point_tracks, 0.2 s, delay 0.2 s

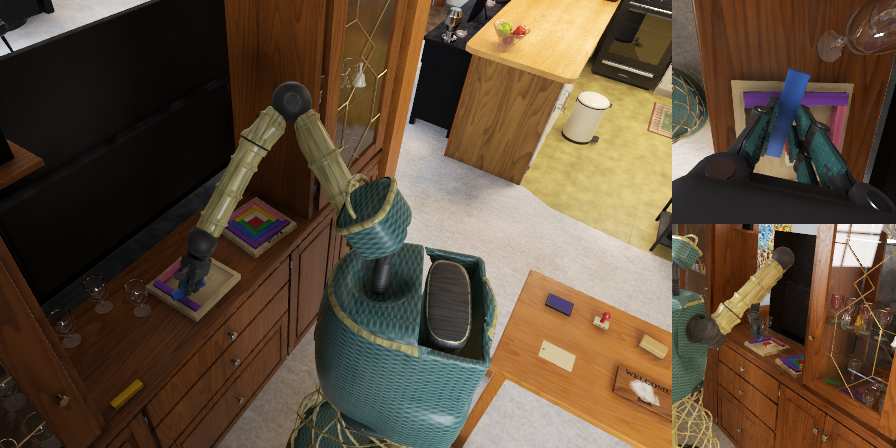R -475 201 1618, -36 65 67, -65 -69 32, 23. Base. Camera 2307, 8 -71 -70
0: (194.7, 263.0, 1.538)
1: (192.1, 289.9, 1.611)
2: (184.8, 280.3, 1.625)
base: (0.000, 0.000, 0.000)

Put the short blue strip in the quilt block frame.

0: (202.1, 250.6, 1.571)
1: (207.5, 277.5, 1.649)
2: (199.4, 271.6, 1.661)
